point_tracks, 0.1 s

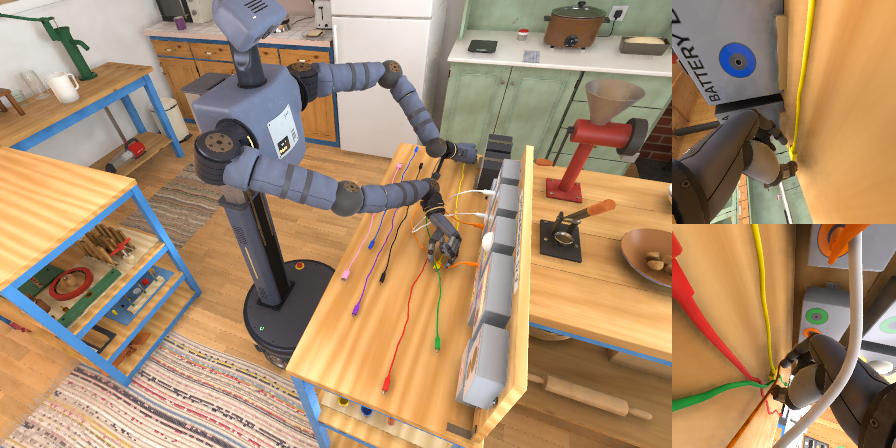R 307 109 1016, -37 93 -7, 86 31 -41, 17, tips 15 25 124, 14 71 126, 6 43 74, -10 40 66, -21 39 59. L 520 -261 1373, 35 -13 93, -92 -22 32, 16, tips 15 -25 124, 15 -69 125, 7 -43 74, -10 -40 66, -21 -39 60. Base. Camera 1691, -7 -71 -70
0: (452.1, 222.4, 1.025)
1: (432.0, 257.5, 1.024)
2: (444.2, 261.9, 1.009)
3: (0.015, 0.025, 0.124)
4: (0.014, 0.071, 0.126)
5: (0.006, 0.043, 0.074)
6: (-0.010, 0.040, 0.066)
7: (-0.021, 0.039, 0.059)
10: (464.4, 156.5, 1.262)
11: (459.7, 157.3, 1.379)
12: (469.0, 158.7, 1.367)
13: (0.015, -0.025, 0.124)
14: (0.015, -0.069, 0.125)
15: (0.007, -0.043, 0.074)
16: (-0.010, -0.040, 0.066)
17: (-0.021, -0.039, 0.060)
base: (0.000, 0.000, 0.000)

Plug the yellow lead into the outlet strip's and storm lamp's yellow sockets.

0: (451.1, 224.9, 1.033)
1: (431.6, 259.9, 1.031)
2: (443.2, 264.1, 1.016)
4: (0.015, 0.068, 0.126)
5: (0.007, 0.043, 0.074)
7: (-0.021, 0.039, 0.060)
10: (464.0, 158.8, 1.268)
11: (459.4, 158.9, 1.385)
12: (468.7, 160.3, 1.374)
14: (0.015, -0.068, 0.126)
17: (-0.022, -0.039, 0.059)
